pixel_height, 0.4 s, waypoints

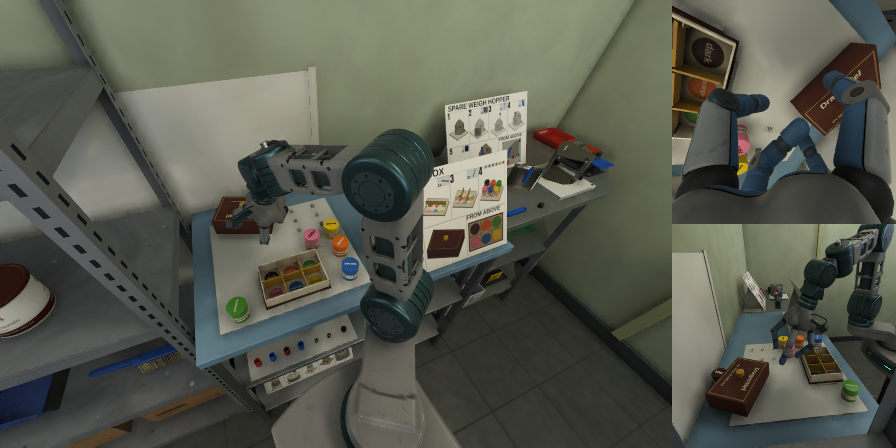R -193 550 538, -18 93 32, -2 -32 95, 59, tips 0 -39 157, 78 0 159, 0 39 157, 23 0 121. Base. Camera 672, 0 71 70, 100 -1 0

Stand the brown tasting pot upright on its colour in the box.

R253208129504558536500t500501500i505500498m500500500r500500494 B500500500
